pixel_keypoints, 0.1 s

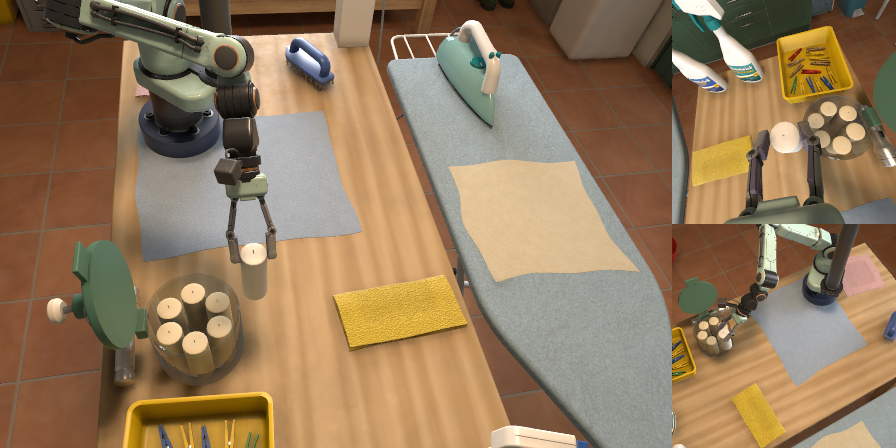R -115 35 739, 7 97 21, -98 11 -18, 37. Camera 1741, 9 -60 -80

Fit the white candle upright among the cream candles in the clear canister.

R403408497419537492405539501
